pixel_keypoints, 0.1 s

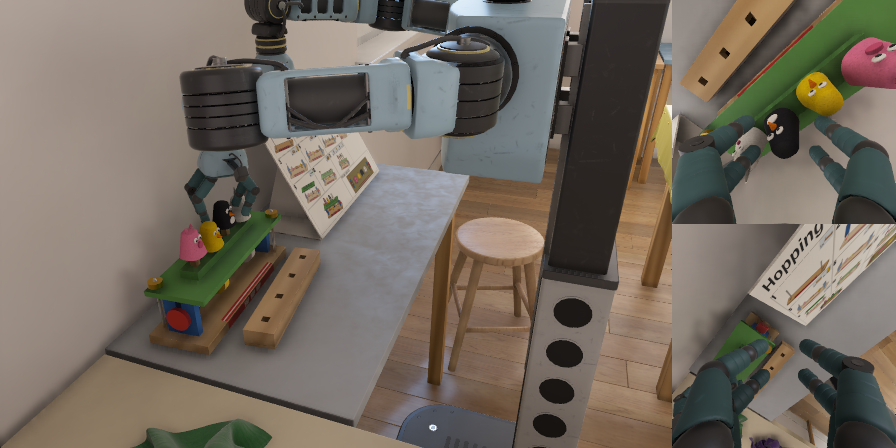R -121 -213 1139, 3 89 46, 93 -20 32, 31, tips 19 -24 131, 19 24 131, -19 24 131, -19 -24 131. L -211 -29 1036, -12 84 53, -85 20 -50, 61, tips 18 39 131, 19 -38 131, -19 -34 130, -19 37 130. Base. Camera 631, -3 -88 -47

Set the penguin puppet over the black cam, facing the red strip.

R436254500i500500500m500500500r500500500 L389366482368462484406452482t500499501i500500501m500495501r500502501 B500500500
